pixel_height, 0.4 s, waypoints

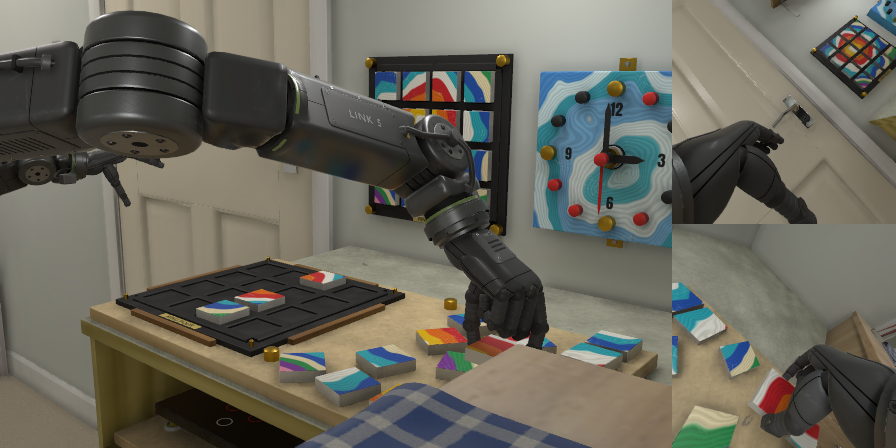R 162 267 667, -4 100 2, 75 4 -66, 30, tips 13 8 104, 12 66 105, 5 37 55, -8 34 50, -18 33 45. L -385 213 1407, 59 71 38, -60 71 -38, 81, tips 13 10 103, 18 -89 104, 3 -90 105, -11 -90 102, -24 -88 86. Base. Camera 344, 0 21 98, 100 1 0

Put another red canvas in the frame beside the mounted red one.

R427312088507427516485t500513499i501487498m500500498r500500499l500501499 L142182130 B500500500
